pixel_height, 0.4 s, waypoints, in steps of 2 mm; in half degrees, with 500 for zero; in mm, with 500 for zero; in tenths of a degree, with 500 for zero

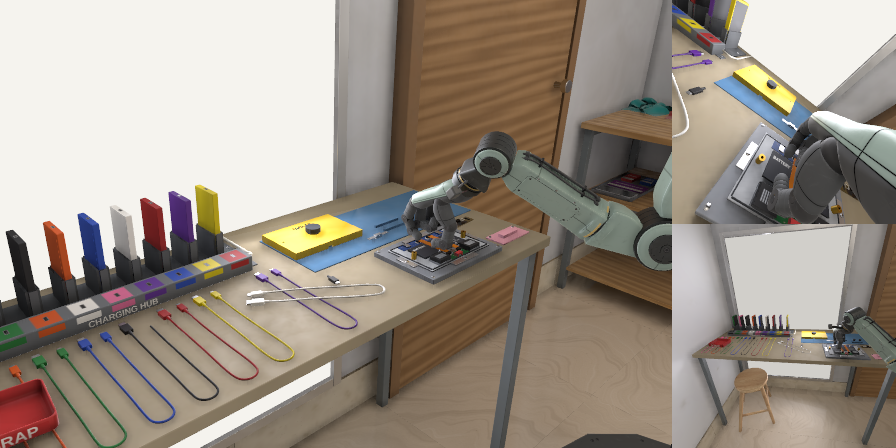R 205 547 1172, -2 100 2, -65 -3 76, 16, tips 22 32 129, 23 81 131, 8 52 88, -13 49 79. Base. Camera 1388, 1 39 92, 100 -1 0

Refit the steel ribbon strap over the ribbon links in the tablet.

R382227416499505499501t500500500i499500500m500500500r500500500 B500500500
